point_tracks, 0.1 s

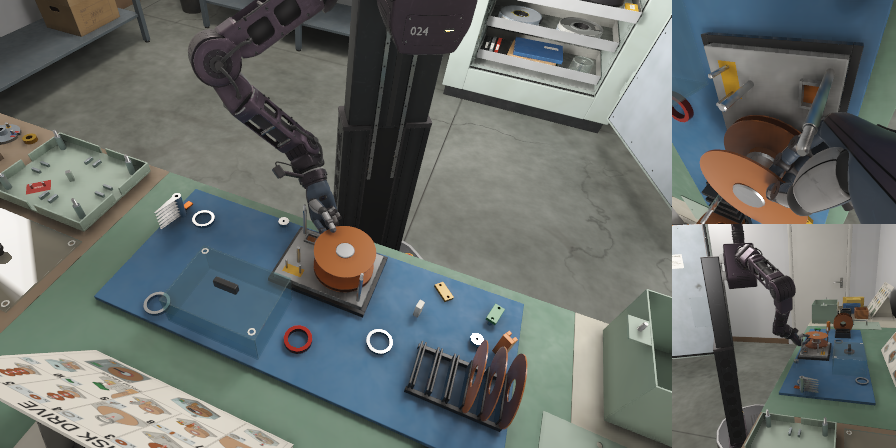R -9 15 924, 46 65 -60, -3 69 72, 0, tips 11 33 104, 19 46 105, 4 45 105, -9 36 47, -19 35 43. Base. Camera 799, 5 -67 -74
0: (307.1, 195.7, 0.996)
1: (330.8, 226.6, 0.917)
2: (330.6, 232.9, 0.931)
3: (0.011, 0.033, 0.104)
4: (0.019, 0.046, 0.105)
5: (0.004, 0.045, 0.105)
6: (-0.009, 0.036, 0.047)
7: (-0.019, 0.035, 0.043)
base: (0.000, 0.000, 0.000)

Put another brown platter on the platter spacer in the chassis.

0: (306.8, 195.4, 0.997)
1: (330.7, 226.4, 0.917)
2: (330.2, 235.0, 0.939)
3: (0.012, 0.028, 0.104)
4: (0.019, 0.052, 0.105)
5: (0.004, 0.051, 0.105)
6: (-0.009, 0.035, 0.048)
7: (-0.018, 0.035, 0.044)
